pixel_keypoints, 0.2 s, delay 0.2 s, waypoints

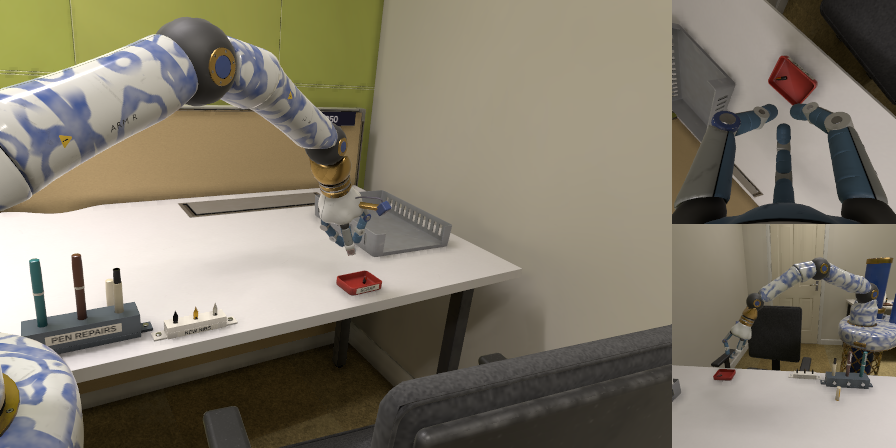R 28 38 1024, 18 70 69, -79 52 -33, 18, tips 0 -17 146, 15 8 147, -15 8 146. Base. Camera 495, 9 -94 -34

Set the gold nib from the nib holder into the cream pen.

R466447441483514442470526440t500500500i500500500m500500500 B500500500
